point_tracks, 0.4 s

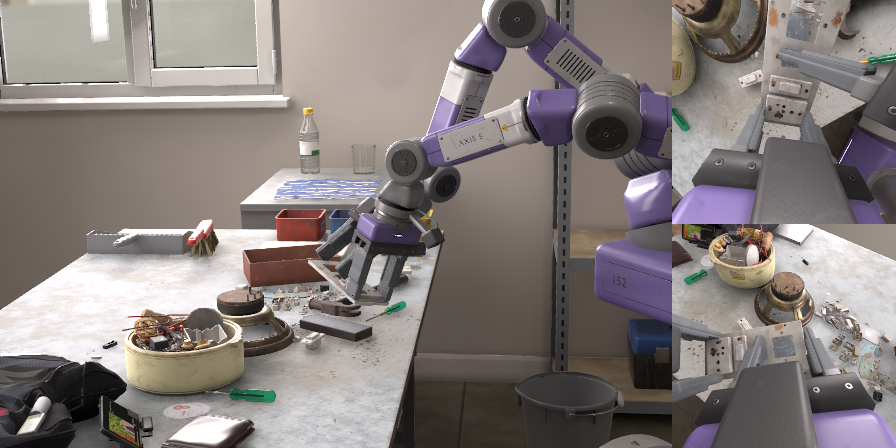R -2 62 1804, -76 63 -17, -50 -40 77, 54. L 54 106 1721, -28 91 29, 82 7 57, 50. Camera 572, -3 -98 -22
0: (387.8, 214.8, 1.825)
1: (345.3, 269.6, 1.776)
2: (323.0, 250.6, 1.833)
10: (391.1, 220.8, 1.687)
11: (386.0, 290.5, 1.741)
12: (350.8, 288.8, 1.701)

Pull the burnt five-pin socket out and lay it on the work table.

0: (387.7, 214.6, 1.824)
1: (343.0, 267.5, 1.781)
2: (325.0, 252.3, 1.827)
10: (395.1, 221.6, 1.677)
11: (383.4, 288.5, 1.735)
12: (355.3, 287.2, 1.703)
